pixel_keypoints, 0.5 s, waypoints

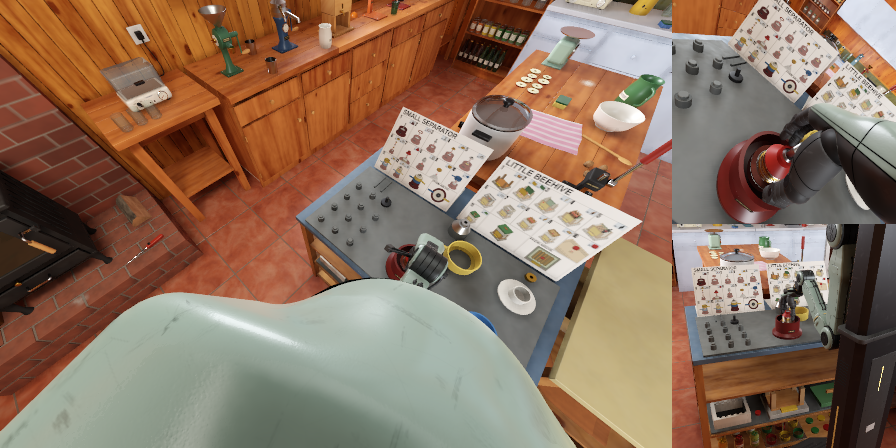R 275 118 780, 0 52 86, 60 -69 41, 81, tips 19 6 149, 31 106 150, 8 106 150, -13 49 79. Base. Camera 852, 0 -52 -85

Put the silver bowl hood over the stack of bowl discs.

R600508425580551437592520434t500500500i500500500m500500500r500500500 B500500500
